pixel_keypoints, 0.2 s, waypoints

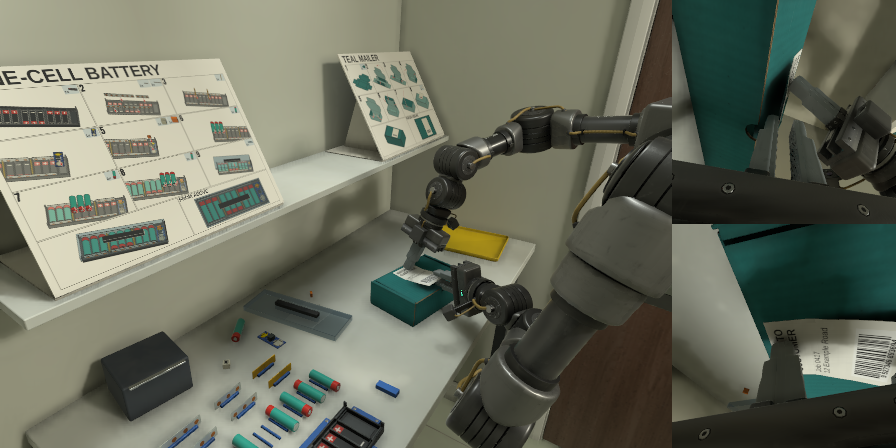R 190 105 1107, -37 86 36, 66 51 -55, 0. L 252 130 1034, -42 -14 90, -16 -96 -22, 13. Base. Camera 613, 0 -92 -39

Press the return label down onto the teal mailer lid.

R591503502568557504575566500 L648607457609576462611596461 B500500500
